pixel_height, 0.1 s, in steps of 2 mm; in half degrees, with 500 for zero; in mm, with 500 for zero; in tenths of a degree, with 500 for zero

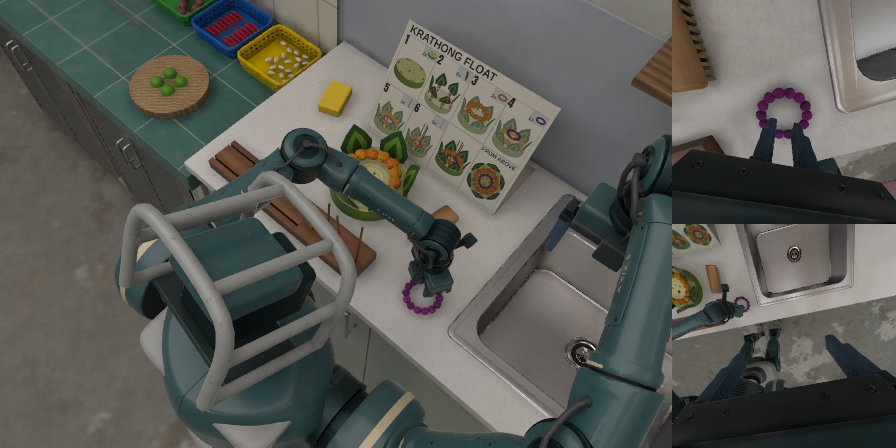R 327 653 321, 0 100 0, 75 0 -66, 110. L 192 1141 519, 0 100 0, 27 0 -96, 22. Base. Camera 2109, 0 86 51, 100 0 0

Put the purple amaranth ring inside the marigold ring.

R595268728 L423289472500500500500 B500500500
